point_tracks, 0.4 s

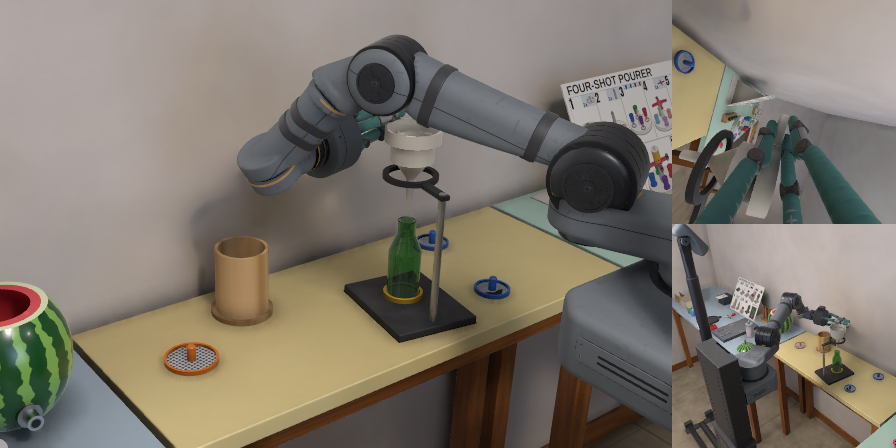R 87 -176 1595, 61 -30 73, -66 -70 27, 22. Base. Camera 813, 3 -91 -41
0: (343.7, 133.2, 1.508)
1: (396.7, 124.4, 1.589)
2: (379.5, 107.5, 1.601)
base: (0.000, 0.000, 0.000)

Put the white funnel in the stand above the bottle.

0: (343.6, 143.1, 1.515)
1: (393.7, 132.0, 1.599)
2: (381.4, 119.8, 1.607)
